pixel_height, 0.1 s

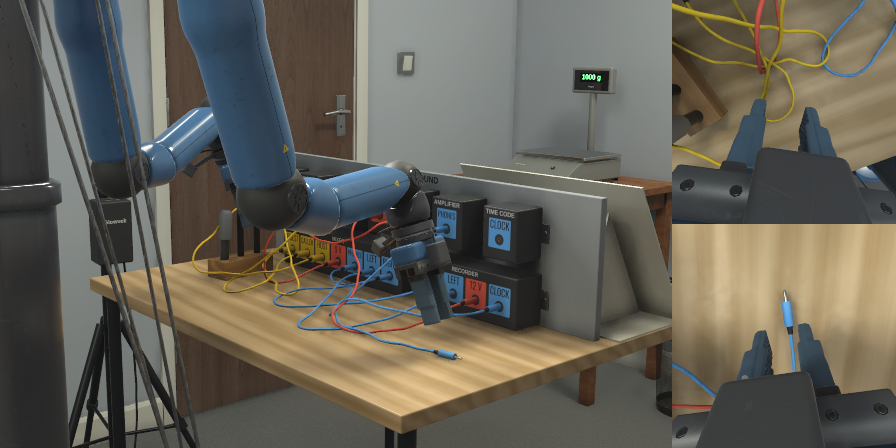R 165 431 1471, 27 94 -21, -62 0 -78, 28. L -179 348 1880, 26 96 3, 11 0 -99, 34. Base. Camera 500, 0 19 98, 100 0 0

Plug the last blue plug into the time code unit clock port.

R435315068500503501500 L247218152 B500500500
